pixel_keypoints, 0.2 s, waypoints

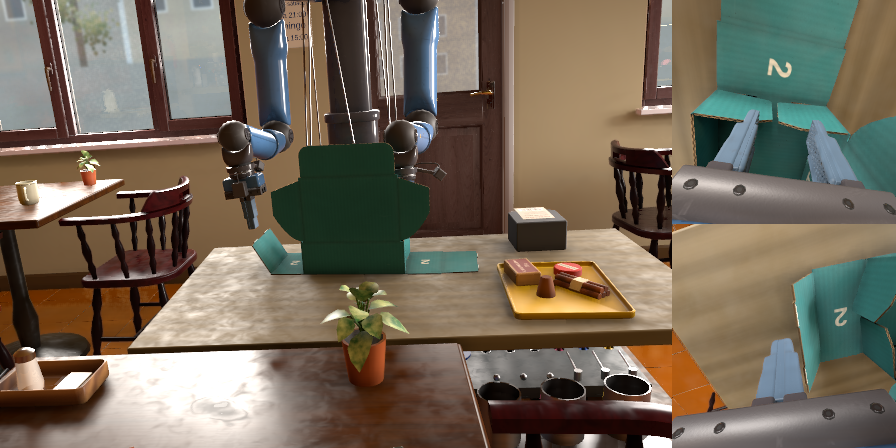R -210 -1 1532, 18 96 23, 97 -13 -22, 0. L 162 16 1441, 6 98 19, -18 20 -96, 52. Base. Camera 484, -7 -96 -26

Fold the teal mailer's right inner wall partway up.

R443429511444498514454497513 L566442504566521502569512502 B500500500
